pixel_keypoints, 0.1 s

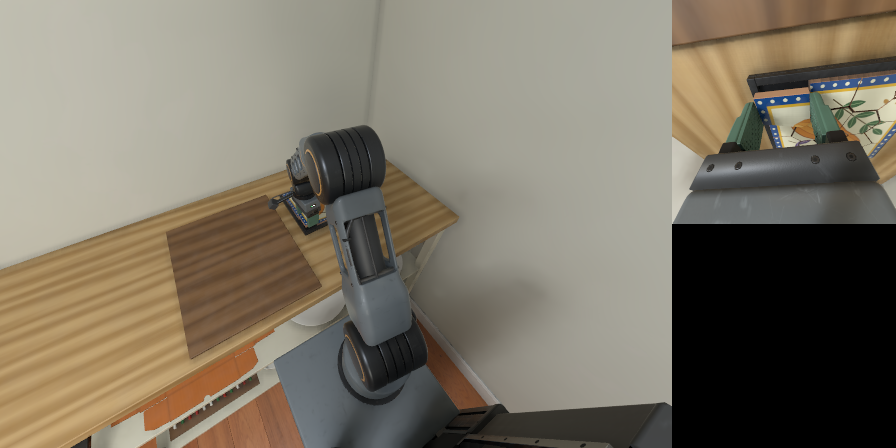R -95 -28 802, 0 65 76, -57 -63 54, 59. Base. Camera 646, 0 -64 -76

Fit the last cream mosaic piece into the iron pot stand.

R467447503476497508466479500 B500500500
